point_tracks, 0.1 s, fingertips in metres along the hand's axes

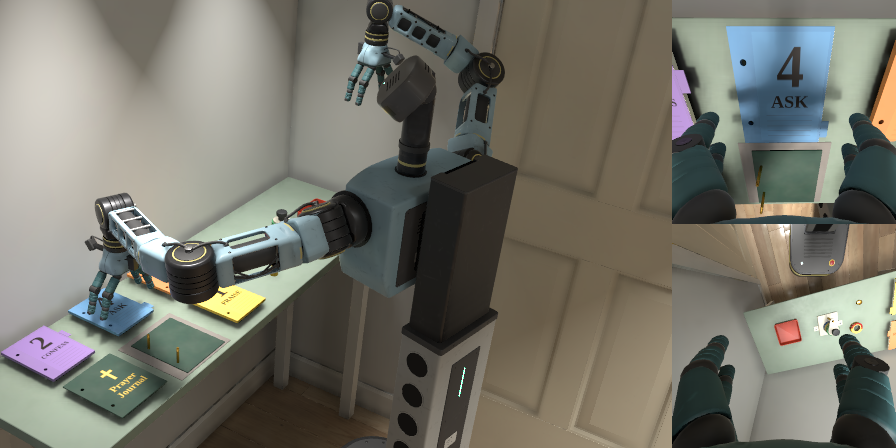R 90 -338 2073, -8 87 48, -69 30 -66, 112, tips 19 -66 131, 19 66 131, -19 66 131, -19 -66 131. L -477 164 1785, -7 87 48, 50 -39 77, 112, tips 19 74 127, 19 -74 126, -19 -74 126, -19 74 126. Base. Camera 1104, 8 -87 -48
0: (374.5, 47.1, 2.015)
1: (386.1, 87.7, 2.116)
2: (352.5, 97.4, 2.029)
3 thumb: (0.019, -0.066, 0.131)
4 index: (0.019, 0.066, 0.131)
5 middle: (-0.019, 0.066, 0.131)
6 ring: (-0.019, -0.066, 0.131)
10: (117.3, 250.7, 1.726)
11: (141.2, 283.5, 1.835)
12: (99.3, 310.8, 1.734)
13 thumb: (0.019, 0.074, 0.127)
14 index: (0.019, -0.074, 0.126)
15 middle: (-0.019, -0.074, 0.126)
16 ring: (-0.019, 0.074, 0.126)
base: (0.000, 0.000, 0.000)

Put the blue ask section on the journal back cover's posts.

0: (374.6, 47.1, 2.016)
1: (386.3, 87.7, 2.116)
2: (352.7, 97.4, 2.029)
10: (107.4, 247.0, 1.737)
11: (130.9, 279.9, 1.846)
12: (88.7, 306.5, 1.744)
13 thumb: (0.019, 0.074, 0.126)
